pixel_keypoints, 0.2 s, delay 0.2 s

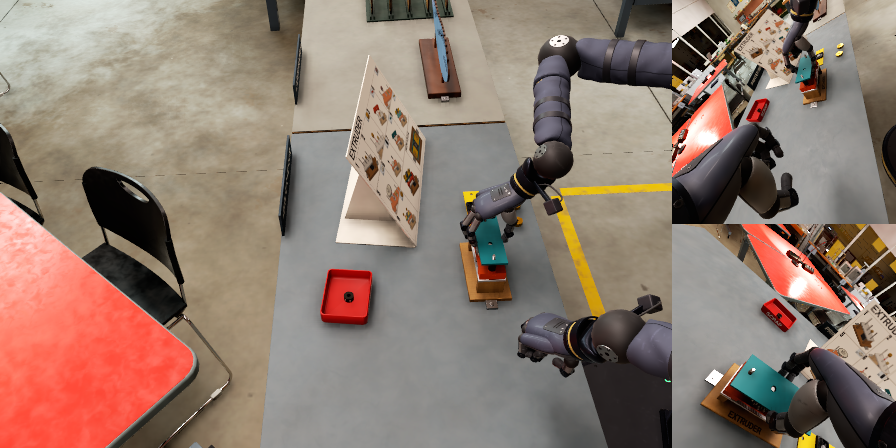R 324 30 1332, 6 70 71, -100 4 5, 49, tips 15 13 124, 24 77 125, 6 76 125, -10 42 56, -22 42 51. L 353 228 1055, 7 71 70, 57 55 -62, 13, tips 17 -27 106, 17 -68 108, 7 -43 74, -10 -40 66, -21 -39 59. Base. Camera 1923, -7 -71 -70

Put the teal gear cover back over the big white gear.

R658457501664518501639519501t501522496i499489498m500490497r500500500l501499500 L719635500t501500501i501500500m500500500r500500500l500500500 B500500500
